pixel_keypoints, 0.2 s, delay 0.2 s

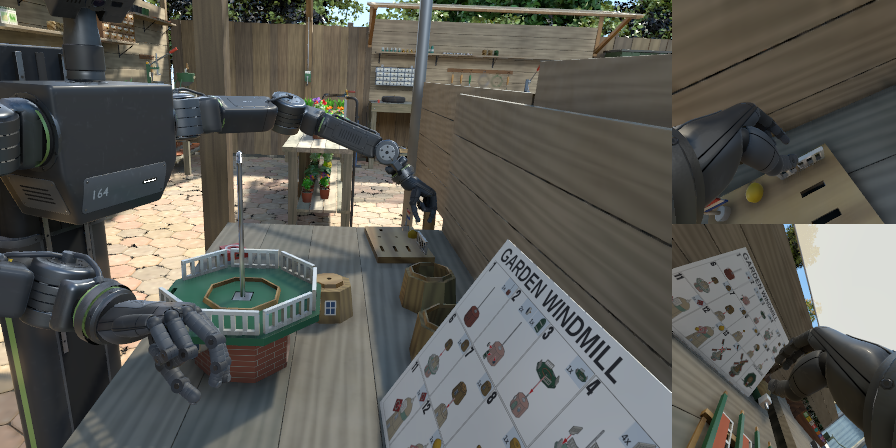R -130 156 458, 55 80 -24, 75 -60 -26, 23, tips 13 22 104, 20 57 106, 6 57 106, -8 34 56, -18 33 50. L 234 -15 1240, -1 100 -4, -100 -1 -9, 9, tips 12 -24 104, 13 -54 105, 5 -37 62, -8 -34 55, -18 -33 50. Base. Camera 462, 4 -95 -31

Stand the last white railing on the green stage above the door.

R313585500353753501385716499t500500500i500501500r500500500l501500499 L586436501583503502590503502t500499500i500500500r500500499l500500500 B500500500
